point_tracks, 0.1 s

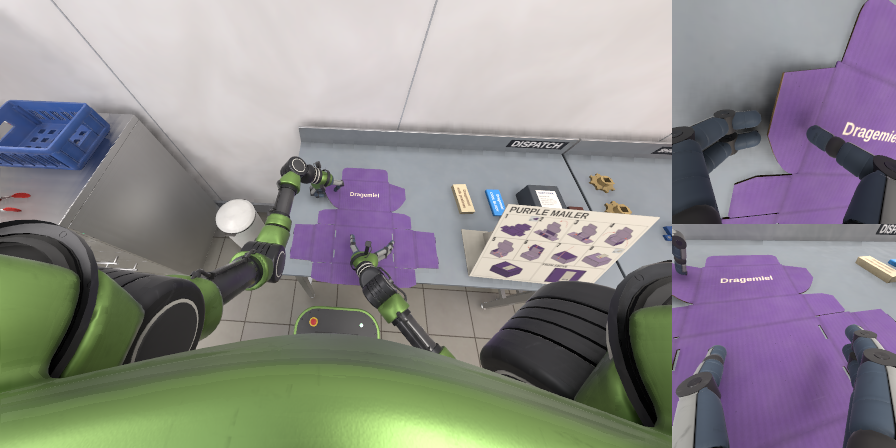R 131 66 832, 33 -49 80, 94 19 -28, 126, tips 0 -75 146, 12 74 147, -12 74 147. L -29 -138 976, 22 28 93, 97 -20 -17, 44, tips 0 31 130, 12 -30 131, -12 -30 131. Base. Camera 829, 0 -44 -90
0: (362.8, 261.1, 0.736)
1: (351.5, 236.7, 0.852)
2: (390.3, 245.0, 0.812)
3: (0.000, -0.075, 0.146)
4: (0.012, 0.074, 0.147)
5: (-0.012, 0.074, 0.147)
10: (320.5, 178.5, 0.864)
11: (335.4, 189.7, 0.970)
12: (321.2, 193.0, 0.981)
13: (0.000, 0.031, 0.130)
14: (0.012, -0.030, 0.131)
15: (-0.012, -0.030, 0.131)
base: (0.000, 0.000, 0.000)

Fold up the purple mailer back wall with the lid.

0: (365.1, 280.2, 0.730)
1: (348.4, 252.8, 0.839)
2: (387.9, 259.1, 0.818)
5: (-0.012, 0.073, 0.147)
10: (320.6, 178.5, 0.864)
11: (335.4, 189.7, 0.971)
12: (321.3, 193.0, 0.982)
13: (0.000, 0.030, 0.129)
